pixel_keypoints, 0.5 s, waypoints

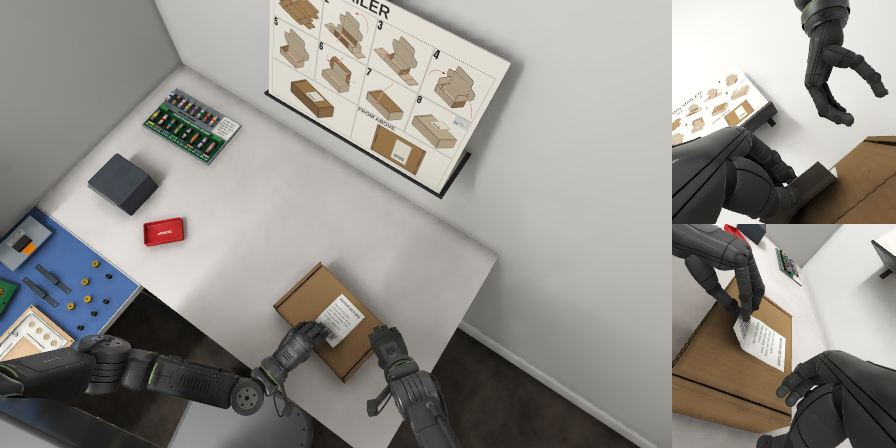R 98 277 957, 6 35 94, -38 -86 34, 38, tips 13 14 105, 18 65 105, 3 64 106, -10 66 103, -23 67 92. L -32 246 986, 56 -27 78, -44 70 56, 0, tips 13 -36 104, 20 -44 106, 3 -44 105, -10 -42 101, -23 -40 92. Base. Camera 1112, 0 -37 -93

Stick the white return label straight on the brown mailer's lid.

R514628538520657535510625532t500500500i500500500m500500500r500499500l500500500 L451704501483667502488657499t502484493i498511495m501506497r500501500 B500500500
